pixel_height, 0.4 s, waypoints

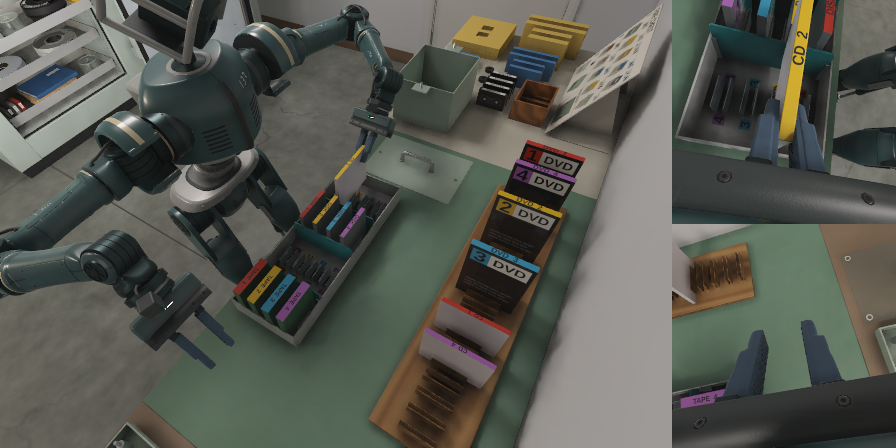R -229 599 218, 58 71 -41, -57 0 -82, 31. L 15 746 794, -38 71 -59, -84 0 54, 10. Base. Camera 892, -6 79 61, 100 7 0

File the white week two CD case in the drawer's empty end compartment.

L360165114500500500490 B500500500
